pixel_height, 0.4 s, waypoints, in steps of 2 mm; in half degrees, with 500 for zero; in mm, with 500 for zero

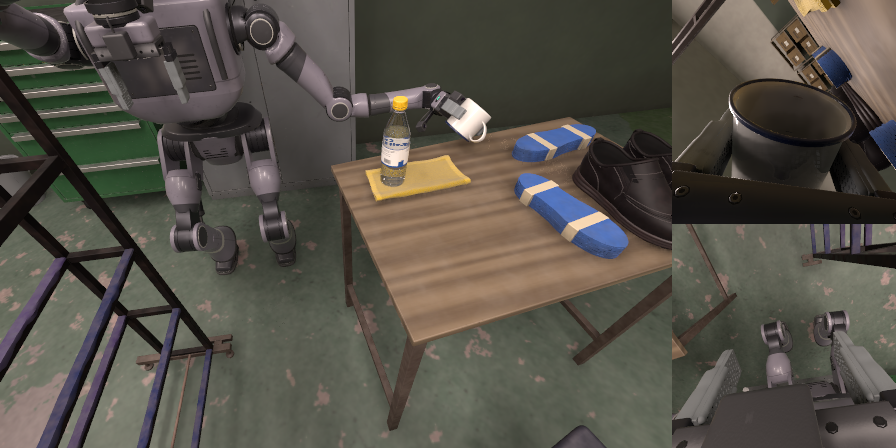R -348 233 578, 0 100 0, -99 0 -13, 94. L 335 423 786, 29 -7 -96, 75 63 18, 83. Camera 1238, -4 71 70, 100 5 0

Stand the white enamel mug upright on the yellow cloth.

R154096503 L468118413492502532490
